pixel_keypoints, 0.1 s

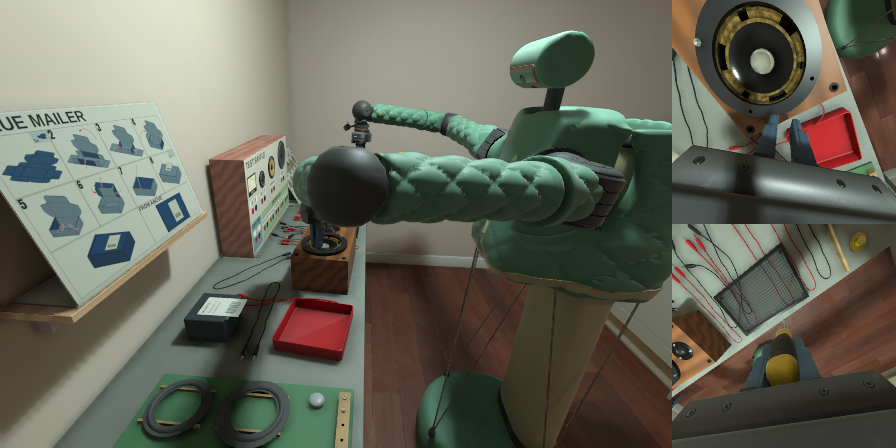R 113 -307 1483, -1 92 39, 46 -34 82, 29. L -61 57 1024, 0 92 39, 64 30 -70, 17. Base. Camera 1443, 1 -92 -40

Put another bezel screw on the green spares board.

R524361500522402504524399496 L477465549482518548475512547 B500500500
